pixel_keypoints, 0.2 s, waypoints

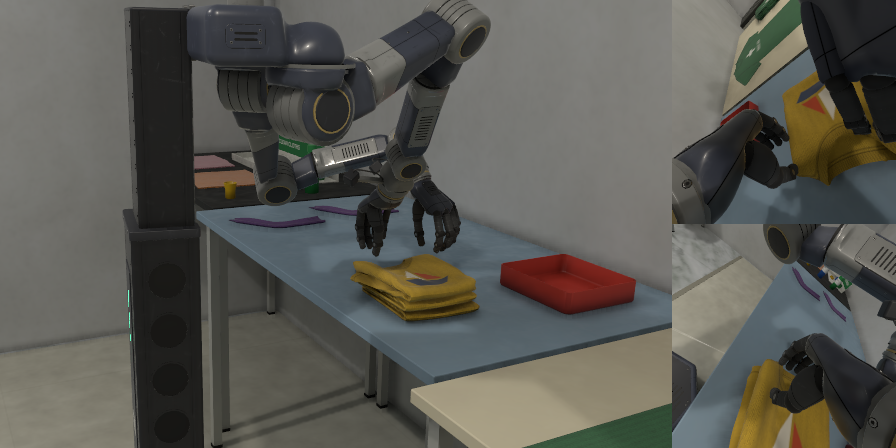R 73 47 1621, -2 97 26, -37 -25 89, 38, tips 15 20 124, 21 73 125, 4 73 125, -13 74 122, -28 76 109. L 208 43 1702, 1 96 27, -60 -21 77, 38, tips 15 -21 124, 21 -73 126, 4 -74 125, -12 -74 121, -28 -76 109. Base. Camera 564, 2 -97 -25

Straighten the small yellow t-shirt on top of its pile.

R536452504541540502528528505t500500500i500500500m500500500r500500500l500500500 L593451500583525501600534499t500500501i500500500m500500500r500499500l500500499 B500500500
